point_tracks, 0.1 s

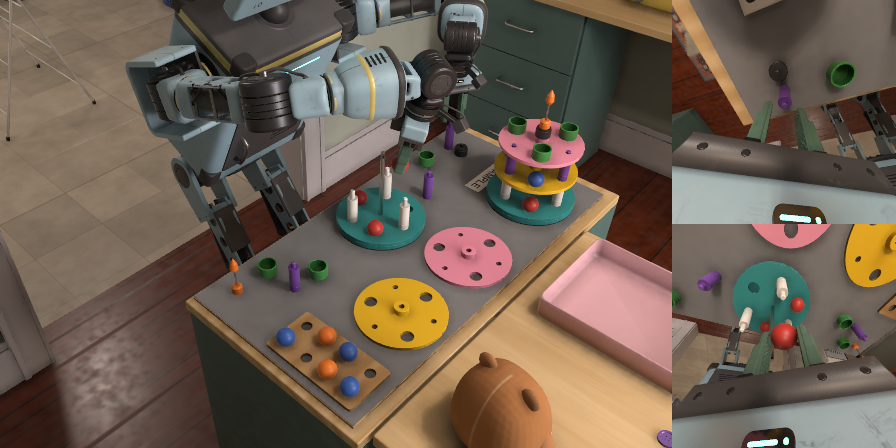R 133 -127 1422, -22 72 66, -17 64 -75, 35. L 289 -271 1732, 2 76 65, -96 19 -20, 32. Base. Camera 1022, -1 -76 -65
0: (417.9, 112.4, 1.343)
1: (401.5, 153.1, 1.443)
2: (398.8, 168.4, 1.402)
10: (455.7, 70.4, 1.655)
11: (441.3, 115.7, 1.727)
12: (460.7, 112.4, 1.737)
base: (0.000, 0.000, 0.000)

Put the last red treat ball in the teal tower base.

0: (424.8, 120.5, 1.391)
1: (407.9, 158.9, 1.491)
2: (404.8, 173.3, 1.452)
10: (455.6, 70.4, 1.654)
11: (441.2, 115.7, 1.726)
12: (460.7, 112.4, 1.737)
